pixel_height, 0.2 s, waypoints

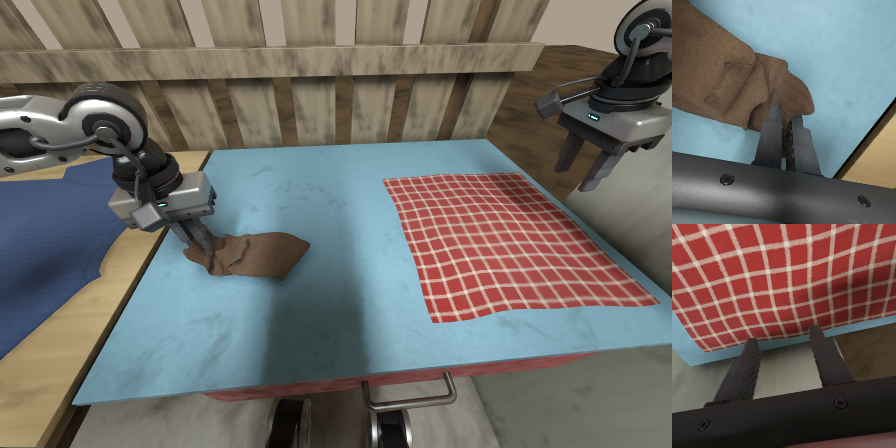R 416 228 341, 24 97 1, -7 0 100, 46. L -235 308 254, 3 100 1, -97 3 -25, 6. Base. Head 3 46. Camera 504, 0 72 70, 100 0 0

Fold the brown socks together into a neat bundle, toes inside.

R575173276 L201235210500500500499 B500500500
